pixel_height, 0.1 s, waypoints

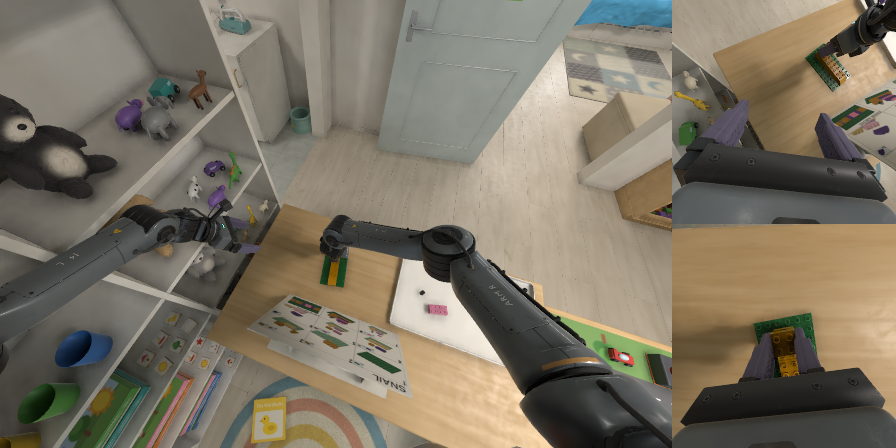R 3 839 352, 6 95 32, 99 0 -17, 31. L -283 655 327, 49 83 27, 53 -4 -85, 94. Base. Camera 889, 0 87 50, 100 0 0

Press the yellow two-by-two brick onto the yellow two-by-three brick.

R336251046500500500470 B500500500
